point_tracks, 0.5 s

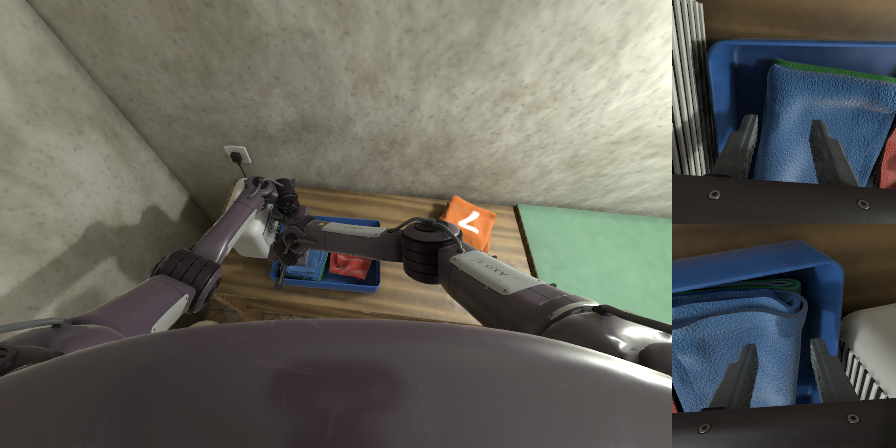R -157 117 826, -19 25 95, -97 -20 -14, 42. L -143 12 885, 2 47 88, 99 13 -9, 42. Base. Head 0 60. Camera 854, 0 -50 -87
0: (287.7, 253.5, 0.712)
1: (296.9, 260.1, 0.830)
2: (277.9, 256.7, 0.822)
10: (288.3, 208.8, 0.779)
11: (303.2, 227.5, 0.883)
12: (286.0, 225.3, 0.888)
base: (0.000, 0.000, 0.000)
head: (-0.001, 1.048)

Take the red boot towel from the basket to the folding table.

0: (297.8, 251.5, 0.679)
1: (306.4, 258.7, 0.797)
2: (286.7, 255.6, 0.789)
10: (287.7, 205.3, 0.760)
11: (303.0, 224.7, 0.863)
12: (285.5, 222.4, 0.869)
head: (0.000, 1.047)
